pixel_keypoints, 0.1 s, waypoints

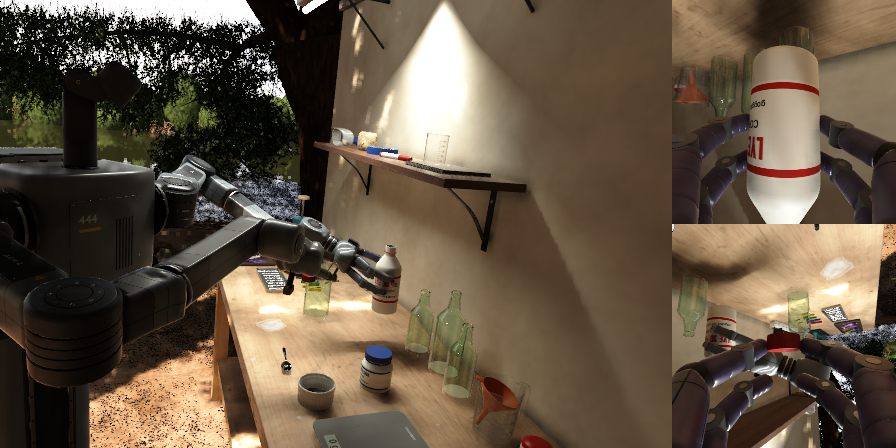R -65 109 1195, 16 28 95, -97 -15 21, 32, tips 22 -25 176, 22 26 176, -22 23 176, -22 -23 176. L 147 164 1379, 85 51 -8, 21 -20 96, 66, tips 22 42 176, 22 -43 176, -22 -41 176, -22 41 175. Camera 1537, 11 -97 -22

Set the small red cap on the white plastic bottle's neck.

R472543427485560438470557432t500503499i500497499m500501500r500499500 L513553459551587426540596439t500472492i500543486m500543485r500459486
